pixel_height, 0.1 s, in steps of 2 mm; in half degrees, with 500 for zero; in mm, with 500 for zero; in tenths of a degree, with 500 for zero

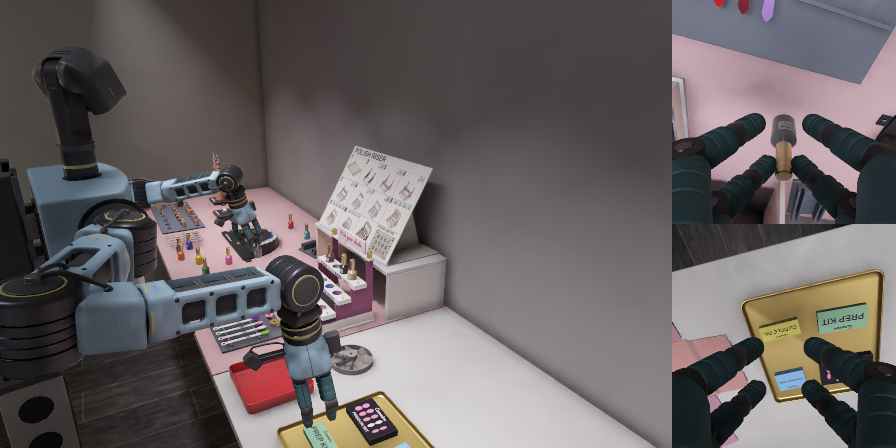R -37 518 604, 12 99 3, -25 0 97, 28, tips 19 -22 131, 19 22 131, -19 22 131, -19 -22 131. L -273 546 1381, 19 97 17, -67 0 74, 26, tips 18 21 131, 19 -21 131, -19 -13 132, -19 13 132. Base. Camera 1458, 0 33 94, 100 1 0

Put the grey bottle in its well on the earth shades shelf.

R315405470500500500500t500500500i500500500m500500501r500501500 L271241465501496499501t500500500i500500500m500507498r500493498 B500500500
